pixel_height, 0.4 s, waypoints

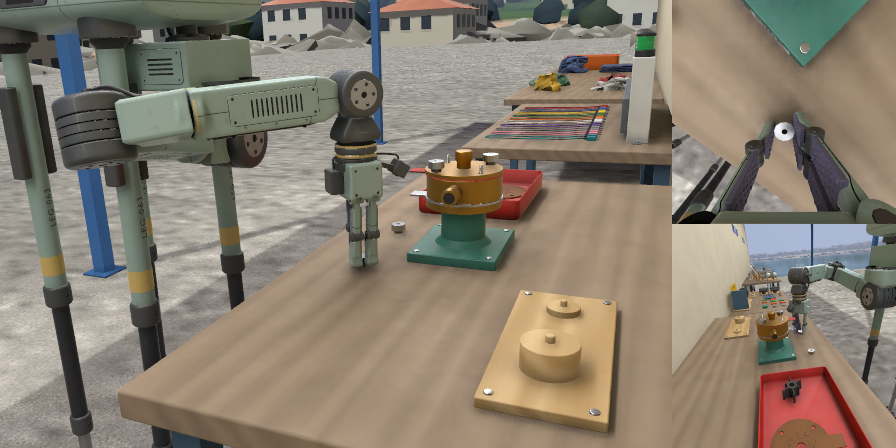R 21 326 937, 0 100 0, 33 0 -94, 23. Base. Camera 350, -1 29 96, 100 5 0

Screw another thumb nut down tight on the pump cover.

R360222070500462500494 B500500500
